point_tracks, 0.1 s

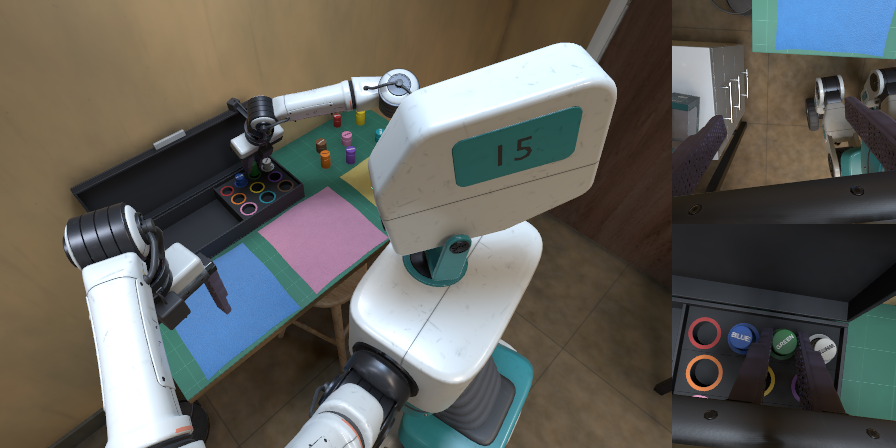R -233 -164 1124, -27 31 91, 74 -54 40, 25. L -221 174 604, 2 61 79, 60 -64 48, 128. Base. Camera 1646, -2 -61 -79
0: (255.4, 143.3, 1.015)
1: (245.1, 168.2, 1.115)
2: (258.2, 160.6, 1.133)
10: (158.8, 301.8, 0.509)
11: (223.9, 302.3, 0.639)
12: (147.2, 379.0, 0.568)
base: (0.000, 0.000, 0.000)

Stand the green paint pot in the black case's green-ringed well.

0: (256.3, 145.7, 1.021)
1: (246.9, 169.8, 1.123)
2: (258.2, 163.2, 1.138)
